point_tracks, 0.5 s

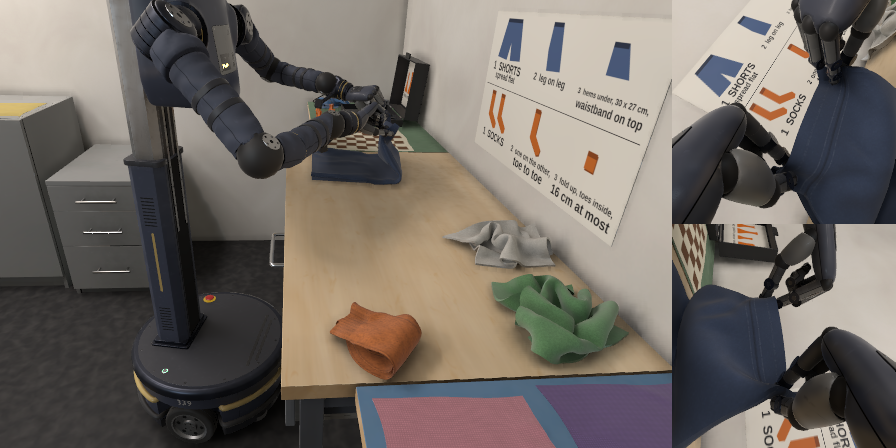R 155 -271 1299, 87 33 37, 6 -81 58, 0, tips 12 37 125, 17 52 126, 6 45 63, -10 43 56, -22 42 51. L 148 -339 1417, 67 70 26, -54 22 82, 0, tips 12 -37 124, 17 -53 126, 7 -45 63, -10 -43 56, -22 -41 51. Base. Camera 624, 4 -89 -45
0: (353.1, 113.0, 1.254)
1: (388.1, 132.7, 1.293)
2: (388.0, 128.0, 1.304)
3: (0.012, 0.037, 0.125)
4: (0.017, 0.052, 0.126)
5: (0.006, 0.045, 0.063)
6: (-0.010, 0.043, 0.056)
7: (-0.022, 0.042, 0.051)
10: (356.5, 87.9, 1.387)
11: (379.3, 118.2, 1.426)
12: (383.2, 115.7, 1.409)
13: (0.012, -0.037, 0.124)
14: (0.017, -0.053, 0.126)
15: (0.007, -0.045, 0.063)
16: (-0.010, -0.043, 0.056)
17: (-0.022, -0.041, 0.051)
base: (0.000, 0.000, 0.000)

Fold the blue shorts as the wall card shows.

0: (332.6, 122.4, 1.261)
1: (368.8, 140.4, 1.298)
2: (368.9, 135.7, 1.309)
3: (0.019, 0.068, 0.111)
4: (0.023, 0.020, 0.109)
6: (-0.011, 0.043, 0.056)
10: (335.1, 97.7, 1.395)
11: (360.5, 125.8, 1.432)
12: (363.9, 123.1, 1.415)
13: (0.019, -0.068, 0.110)
14: (0.023, -0.021, 0.109)
17: (-0.021, -0.041, 0.051)
base: (0.000, 0.000, -0.001)
